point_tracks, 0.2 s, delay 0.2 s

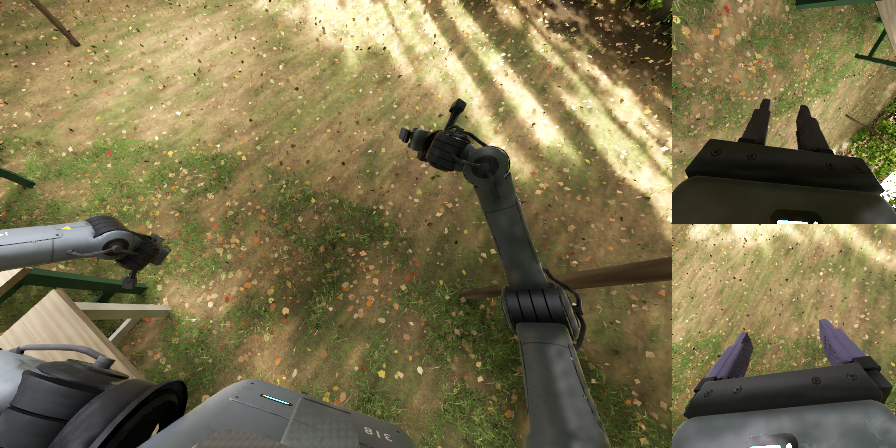R 244 -253 652, 4 -48 87, 98 19 6, 94. L -583 80 719, -51 5 86, -75 -52 -41, 38. Base. Head 15 69. Camera 1765, 0 -36 -93
0: (432.8, 143.2, 0.547)
1: (399.9, 131.9, 0.649)
2: (437.4, 140.3, 0.656)
10: (144.9, 249.8, 0.616)
11: (143.4, 243.6, 0.707)
12: (163.0, 252.2, 0.731)
base: (0.000, 0.000, 0.000)
head: (0.262, 1.200)

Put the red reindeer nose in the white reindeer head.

0: (432.7, 143.1, 0.547)
1: (399.8, 131.8, 0.649)
2: (437.3, 140.2, 0.656)
10: (166.1, 259.7, 0.669)
11: (163.5, 259.2, 0.763)
12: (183.2, 262.4, 0.786)
